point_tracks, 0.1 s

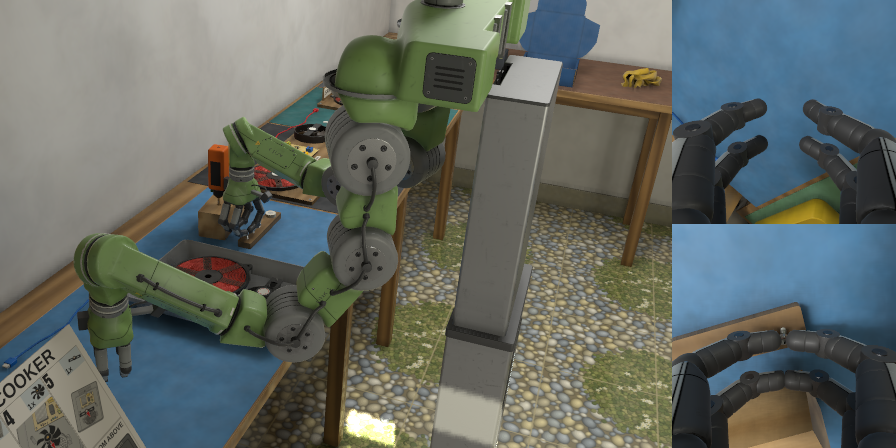R -234 20 1884, -6 89 46, -57 35 -75, 3, tips 19 -9 131, 18 10 131, -18 6 130, -18 -6 130. L -387 236 1306, -17 72 67, 32 68 -66, 30, tips 19 23 147, 18 -23 147, -18 -23 146, -18 23 147. Base. Camera 925, 6 -89 -46
0: (240.8, 187.3, 1.829)
1: (243.9, 229.6, 1.892)
2: (237.8, 232.9, 1.875)
3: (0.019, -0.009, 0.131)
4: (0.018, 0.010, 0.131)
5: (-0.018, 0.006, 0.130)
6: (-0.018, -0.006, 0.130)
10: (108.5, 315.6, 1.226)
11: (112.1, 372.0, 1.290)
12: (108.6, 348.8, 1.323)
13: (0.019, 0.023, 0.147)
14: (0.018, -0.023, 0.147)
15: (-0.018, -0.023, 0.146)
16: (-0.018, 0.023, 0.147)
base: (0.000, 0.000, 0.000)

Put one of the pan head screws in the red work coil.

0: (241.0, 177.6, 1.818)
1: (243.7, 220.6, 1.880)
2: (238.4, 223.5, 1.865)
3: (0.019, -0.005, 0.129)
4: (0.018, 0.003, 0.128)
5: (-0.018, 0.002, 0.128)
6: (-0.018, -0.002, 0.128)
10: (108.6, 315.6, 1.226)
11: (112.2, 372.0, 1.290)
12: (108.6, 348.8, 1.322)
14: (0.018, -0.022, 0.146)
15: (-0.018, -0.022, 0.146)
16: (-0.018, 0.022, 0.147)
